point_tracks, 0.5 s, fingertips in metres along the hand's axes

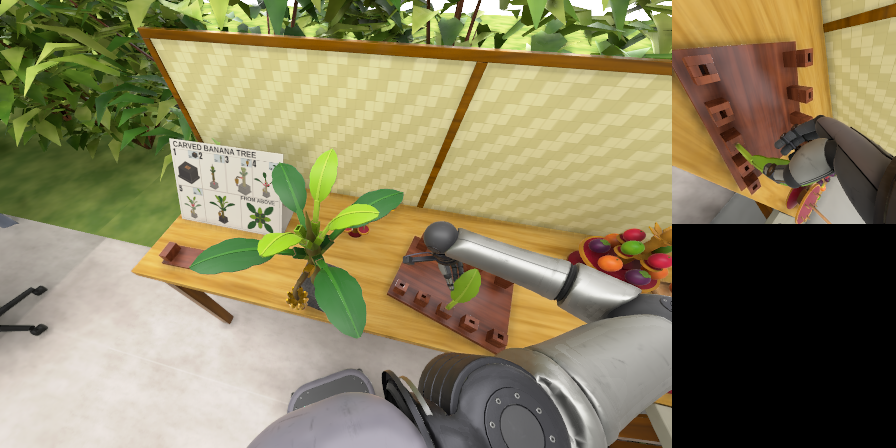R 314 158 610, 30 92 24, 47 -36 81, 23, tips 13 21 105, 17 57 106, 4 57 105, -11 57 102. Base. Camera 745, 0 -62 -79
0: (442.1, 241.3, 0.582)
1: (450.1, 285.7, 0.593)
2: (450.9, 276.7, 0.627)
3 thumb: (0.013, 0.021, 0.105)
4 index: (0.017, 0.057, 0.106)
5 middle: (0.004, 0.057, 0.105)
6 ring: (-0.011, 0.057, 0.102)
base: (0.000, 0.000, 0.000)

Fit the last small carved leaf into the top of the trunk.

0: (450.5, 250.8, 0.575)
1: (458.4, 292.8, 0.596)
2: (458.5, 287.8, 0.614)
3 thumb: (0.013, 0.032, 0.105)
4 index: (0.017, 0.044, 0.106)
5 middle: (0.004, 0.047, 0.106)
6 ring: (-0.011, 0.047, 0.102)
